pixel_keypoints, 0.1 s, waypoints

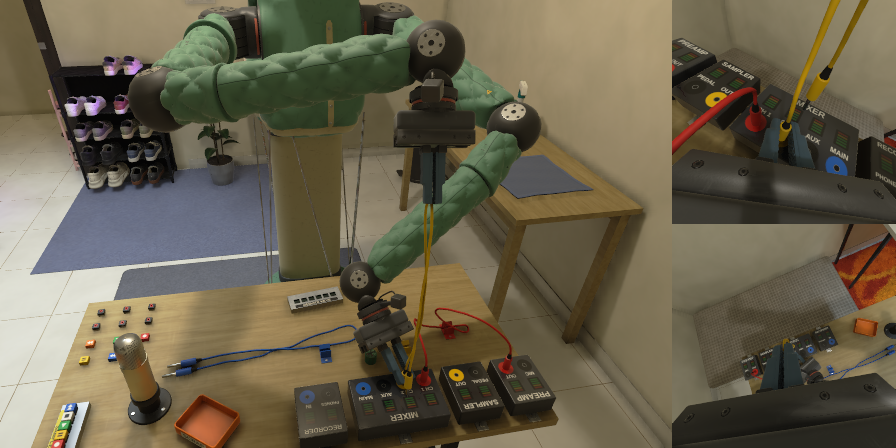R 142 -41 659, 0 100 3, -100 0 0, 3. L 137 305 899, 41 87 -28, -87 27 -41, 13. Base. Camera 817, 1 -83 -56

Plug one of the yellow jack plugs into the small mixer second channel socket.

R596334498600458498588458498 L541643500563729504570723498 B500500500
